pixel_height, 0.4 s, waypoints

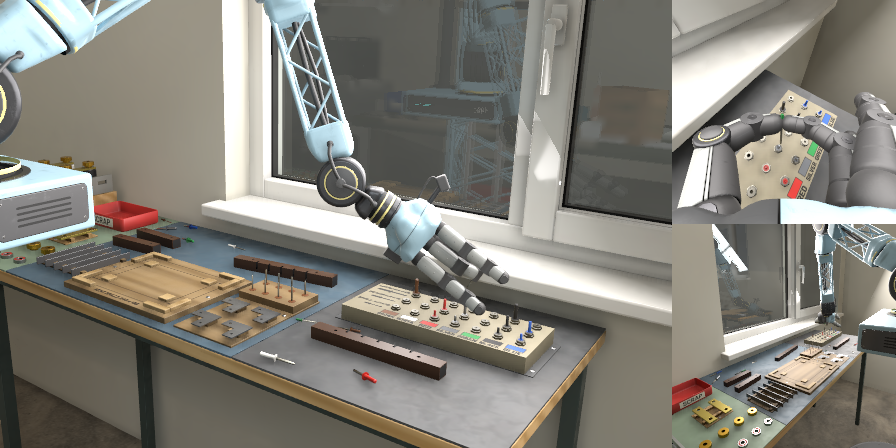R 250 394 1103, 85 52 -12, -10 -7 -99, 0, tips 0 -14 157, 30 99 175, 0 7 160, -30 102 174. Camera 509, 1 27 96, 100 -2 0

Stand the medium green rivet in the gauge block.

R506294087500513491500t500504498i500500500m500494496r500506496
